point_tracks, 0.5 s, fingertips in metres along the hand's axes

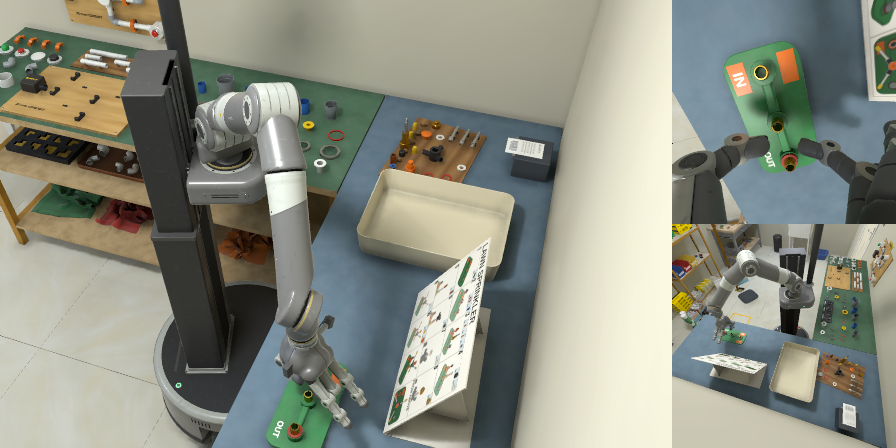R -58 365 1503, 5 72 69, 80 38 -46, 33, tips 0 -29 158, 30 124 157, 0 27 161, -30 124 157. Base. Camera 1413, 0 -70 -71
0: (304.5, 354.8, 1.420)
1: (299.5, 380.7, 1.515)
2: (318.3, 392.5, 1.491)
3 thumb: (0.000, -0.029, 0.158)
4 index: (0.030, 0.124, 0.157)
5 middle: (0.000, 0.027, 0.161)
6 ring: (-0.030, 0.124, 0.157)
base: (0.000, 0.000, 0.000)

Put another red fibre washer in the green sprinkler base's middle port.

0: (331.1, 296.3, 1.489)
1: (324.2, 325.6, 1.582)
2: (344.5, 333.2, 1.563)
4 index: (0.030, 0.125, 0.157)
6 ring: (-0.030, 0.124, 0.158)
